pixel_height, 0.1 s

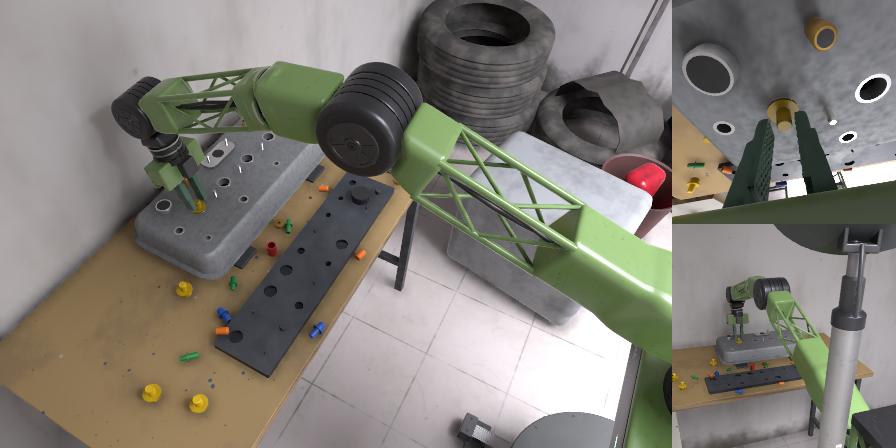R -296 833 735, 23 96 -13, 50 0 87, 23. Camera 933, 0 77 63, 100 0 0

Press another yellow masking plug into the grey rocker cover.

R192204124502500503500
